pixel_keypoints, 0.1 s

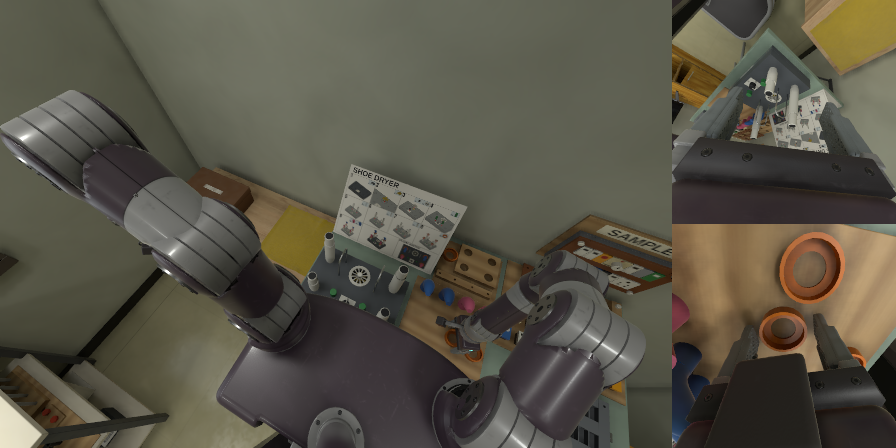R 395 380 889, 0 52 85, -12 85 -52, 70. L -296 67 694, 44 42 79, -14 -84 53, 94. Base. Camera 978, 0 -53 -85

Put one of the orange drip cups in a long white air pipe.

R632659501615653494618685508 L344509500
